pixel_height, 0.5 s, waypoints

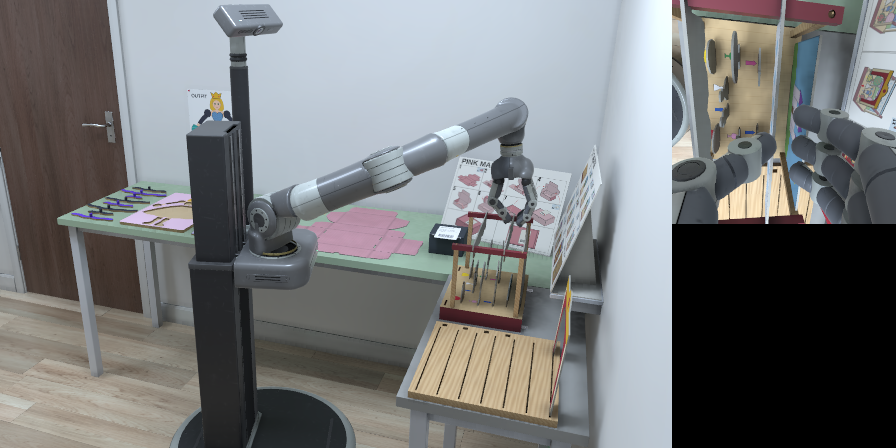R 501 587 1660, 12 99 -5, 94 -13 -30, 13, tips 0 -19 176, 30 17 178, 0 17 179, -30 17 178. Base. Camera 858, 0 35 94, 100 0 0

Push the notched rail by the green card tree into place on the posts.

R526206267500500500501t500499500i500501500m500500500r500500500 B500500500
